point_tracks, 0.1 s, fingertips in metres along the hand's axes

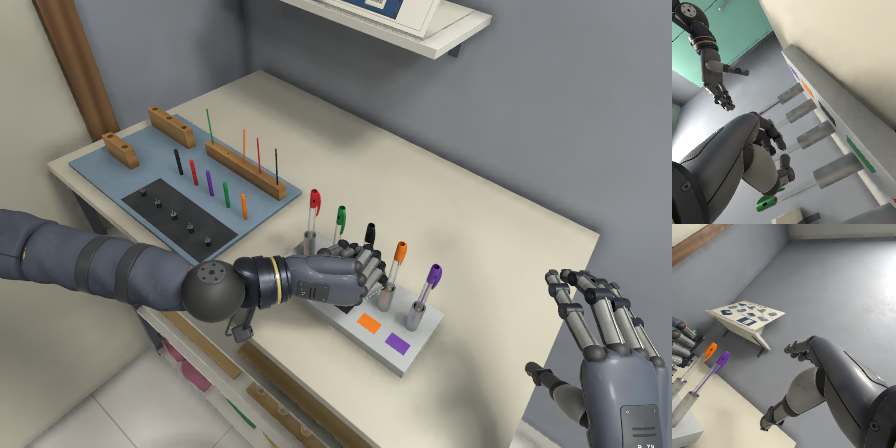R 227 112 432, -9 -37 92, 5 -93 -37, 96, tips 15 -12 123, 21 106 124, 4 106 125, -13 107 122, -28 104 102. L 46 40 581, 54 -50 68, -83 -45 34, 1, tips 18 -35 106, 19 -58 108, 6 -43 74, -9 -40 66, -21 -39 59. Base. Camera 553, 8 -68 -72
0: (632.6, 418.5, 0.321)
1: (533.9, 369.7, 0.454)
2: (559.8, 279.6, 0.411)
3 thumb: (0.015, -0.012, 0.123)
4 index: (0.021, 0.106, 0.124)
5 middle: (0.004, 0.106, 0.125)
6 ring: (-0.013, 0.107, 0.122)
7 little: (-0.028, 0.104, 0.102)
10: (319.3, 303.3, 0.500)
11: (360.6, 247.5, 0.585)
12: (372.7, 254.2, 0.578)
13 thumb: (0.018, -0.035, 0.106)
14 index: (0.019, -0.058, 0.108)
15 middle: (0.006, -0.043, 0.074)
16 ring: (-0.009, -0.040, 0.066)
17 little: (-0.021, -0.039, 0.059)
base: (0.000, 0.000, 0.000)

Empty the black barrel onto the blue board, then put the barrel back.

0: (632.5, 418.3, 0.321)
1: (533.8, 369.6, 0.454)
2: (559.7, 279.5, 0.411)
10: (319.2, 303.3, 0.500)
11: (360.7, 247.6, 0.585)
12: (372.5, 254.1, 0.578)
14 index: (0.019, -0.055, 0.108)
